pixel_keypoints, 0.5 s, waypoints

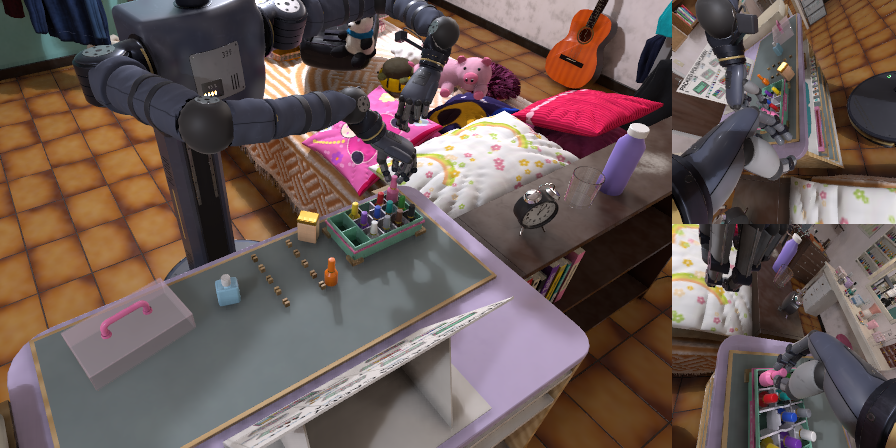R 135 -110 1167, 0 74 68, 100 -3 4, 6, tips 15 35 124, 24 54 125, 6 58 125, -10 42 58, -22 41 53. L 180 -253 1260, -2 73 68, 54 -57 62, 24, tips 15 -27 124, 24 -66 125, 6 -66 125, -10 -40 66, -21 -39 60. Base. Camera 831, 3 -73 -68

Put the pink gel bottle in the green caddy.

R559383522551446521560446521t499506498i500498499m500497499r500500500l500500500 L577281499573343498567352501t500500500i500500500m500500500l500500500 B500500500
